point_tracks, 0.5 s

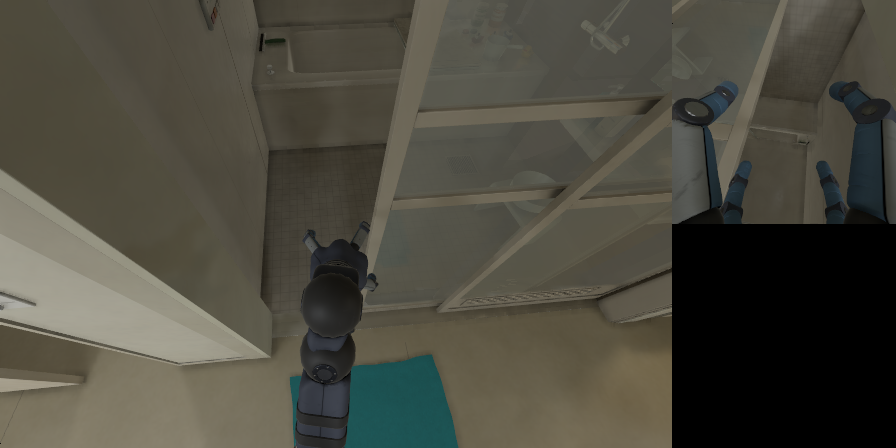R 11 66 567, 6 -10 99, -81 -59 -1, 135, tips 0 -76 147, 75 0 147, 0 75 147, -75 0 147. Base. Camera 1506, 0 -54 -84
0: (337.3, 271.6, 0.448)
1: (371.1, 277.5, 0.568)
2: (309.7, 233.1, 0.566)
3: (0.000, -0.076, 0.147)
4: (0.075, 0.000, 0.147)
5: (0.000, 0.075, 0.147)
6: (-0.075, 0.000, 0.147)
base: (0.000, 0.000, 0.000)

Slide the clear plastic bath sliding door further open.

0: (335.1, 306.8, 0.427)
1: (374.6, 305.7, 0.547)
2: (304.0, 256.3, 0.545)
3: (0.000, -0.086, 0.147)
4: (0.086, 0.000, 0.147)
5: (0.000, 0.086, 0.147)
6: (-0.086, 0.000, 0.147)
